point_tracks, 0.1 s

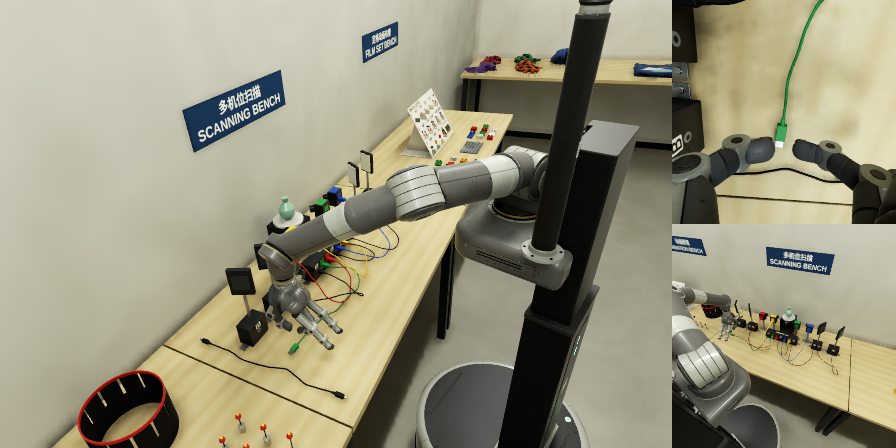R -117 307 1222, 10 85 52, 91 13 -39, 17, tips 0 -21 158, 30 124 157, 0 19 160, -30 125 157. Base. Camera 956, -8 -85 -52
0: (287.8, 297.9, 1.159)
1: (288.8, 328.0, 1.229)
2: (300.0, 330.9, 1.215)
3: (0.000, -0.021, 0.158)
4: (0.030, 0.124, 0.157)
5: (0.000, 0.019, 0.160)
6: (-0.030, 0.125, 0.157)
base: (0.000, 0.000, 0.000)

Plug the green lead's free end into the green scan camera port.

0: (288.8, 300.1, 1.165)
1: (289.7, 329.9, 1.235)
2: (300.8, 332.9, 1.221)
3: (0.000, -0.022, 0.158)
6: (-0.030, 0.125, 0.156)
